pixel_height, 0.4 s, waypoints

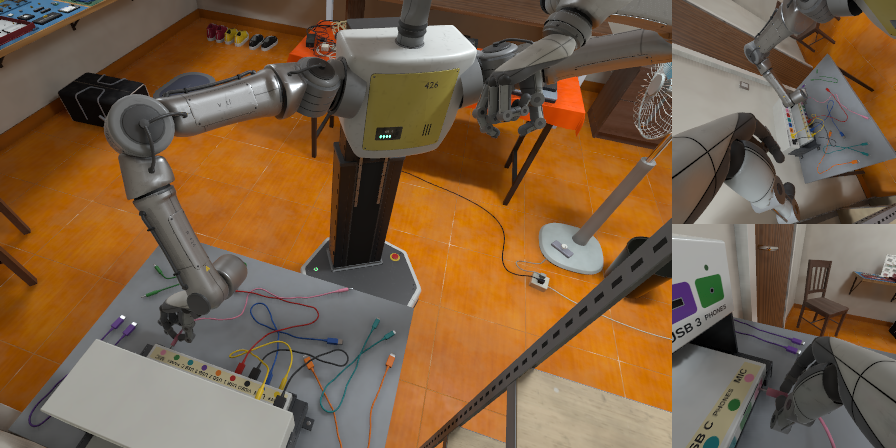R -340 870 374, -12 89 -43, -93 4 36, 0, tips 18 41 122, 19 62 124, 7 48 68, -11 46 60. L 301 357 510, 11 86 -49, 99 -8 8, 16, tips 16 -28 122, 18 -74 123, 7 -47 80, -11 -44 71. Base. Camera 923, 3 76 65, 100 -4 0

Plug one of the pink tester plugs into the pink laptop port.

R176338053t503506498i502491496m500500500r500500500 L508134566t500500500i500500500m500500500r500500500
